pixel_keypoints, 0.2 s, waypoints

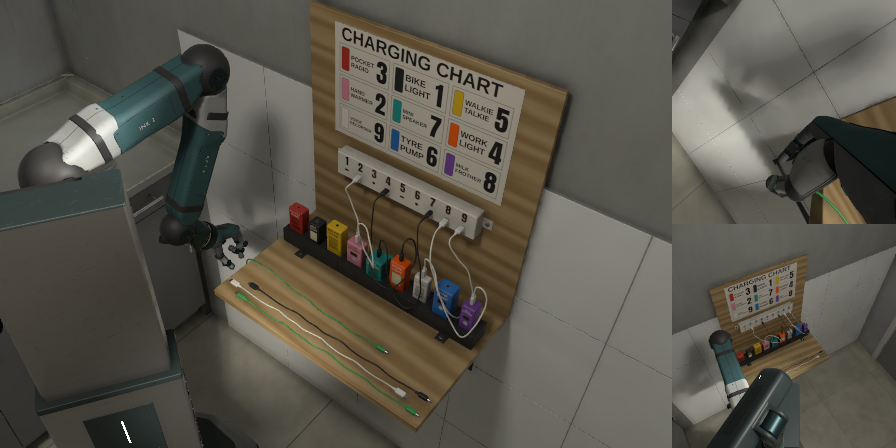R -247 86 1650, 25 74 62, 51 -65 57, 12, tips 15 28 124, 15 66 126, 7 44 74. Base. Camera 1989, 0 -74 -67

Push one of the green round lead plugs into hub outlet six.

R382496501396557501403544501t500500500i500500500m500500500 B578499497
